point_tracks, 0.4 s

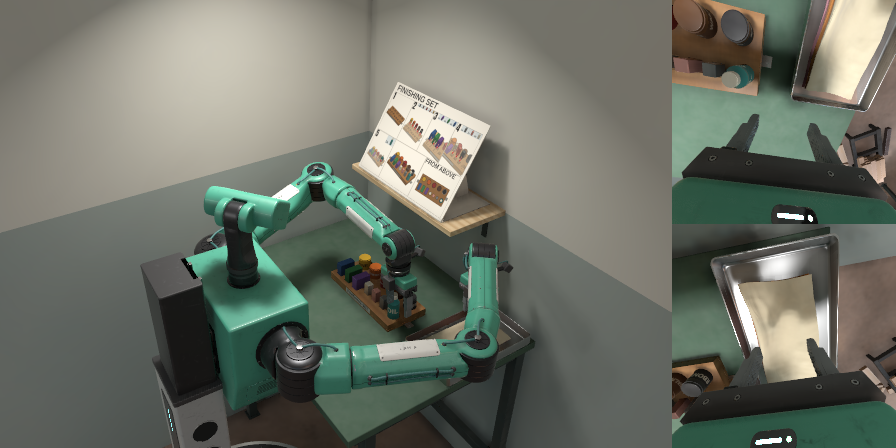R 411 264 1833, 2 85 53, 54 44 -72, 66. L 183 237 1805, 6 87 49, 53 39 -75, 72. Base. Camera 1321, -1 -84 -54
0: (478.7, 280.2, 1.769)
1: (464.5, 305.1, 1.863)
2: (485.0, 320.8, 1.802)
10: (397.6, 270.4, 1.746)
11: (407.8, 312.7, 1.770)
12: (388.5, 297.3, 1.839)
base: (0.000, 0.000, 0.000)

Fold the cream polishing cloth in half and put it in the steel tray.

0: (472.7, 282.8, 1.722)
1: (456.1, 306.1, 1.823)
2: (480.5, 325.6, 1.752)
10: (382.8, 259.5, 1.752)
11: (392.8, 302.5, 1.779)
12: (371.6, 283.6, 1.854)
